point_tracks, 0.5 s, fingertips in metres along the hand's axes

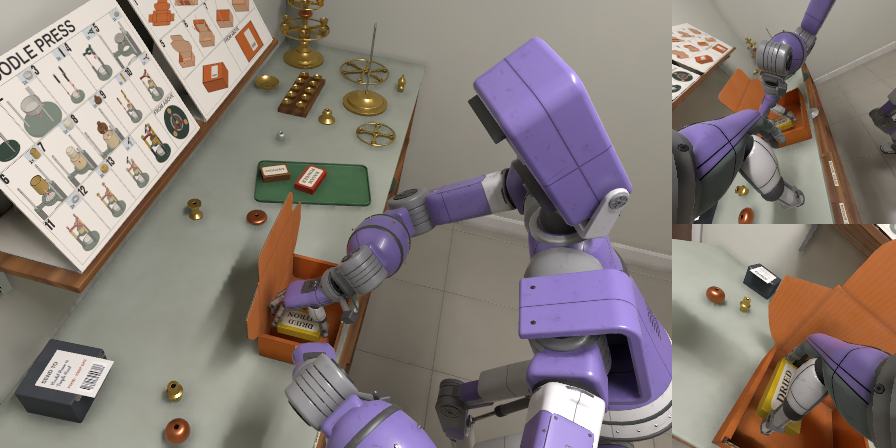R -72 208 1088, -7 71 70, -97 -22 12, 87, tips 16 -3 125, 20 101 126, 4 98 125, -13 97 122. L -27 271 858, -8 72 69, 9 70 -71, 75, tips 15 -2 124, 21 -92 125, 4 -91 125, -13 -92 122. Base. Camera 1000, 8 -71 -69
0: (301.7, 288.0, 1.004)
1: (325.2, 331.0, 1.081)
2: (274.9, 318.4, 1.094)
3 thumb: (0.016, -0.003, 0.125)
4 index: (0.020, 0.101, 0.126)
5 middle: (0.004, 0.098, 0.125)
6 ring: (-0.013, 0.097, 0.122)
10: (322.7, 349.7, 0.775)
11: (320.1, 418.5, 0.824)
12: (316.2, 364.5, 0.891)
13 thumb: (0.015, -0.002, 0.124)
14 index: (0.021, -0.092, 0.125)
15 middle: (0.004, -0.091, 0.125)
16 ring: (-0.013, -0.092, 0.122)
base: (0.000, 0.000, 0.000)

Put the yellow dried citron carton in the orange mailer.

0: (300.2, 310.4, 1.053)
1: (319.3, 349.1, 1.131)
2: (278.0, 338.6, 1.142)
3 thumb: (0.016, 0.004, 0.126)
4 index: (0.020, 0.098, 0.127)
5 middle: (0.004, 0.096, 0.126)
6 ring: (-0.013, 0.096, 0.122)
10: (322.7, 349.7, 0.775)
11: (320.0, 418.5, 0.824)
12: (316.2, 364.4, 0.892)
15 middle: (0.004, -0.092, 0.125)
